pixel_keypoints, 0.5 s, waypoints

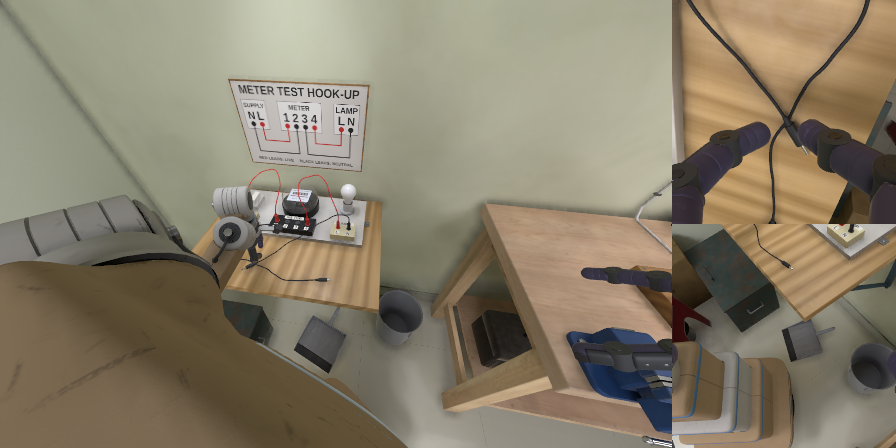R 295 94 255, -58 16 80, 71 -38 60, 126, tips 0 -74 146, 0 74 147. L -234 78 685, -5 53 84, 7 84 -53, 16, tips 0 17 146, 0 -16 147. Base. Camera 647, 0 -70 -71

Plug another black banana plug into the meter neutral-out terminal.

R919654502 L404512497419546507413528502t500500500i500500500 B500500500
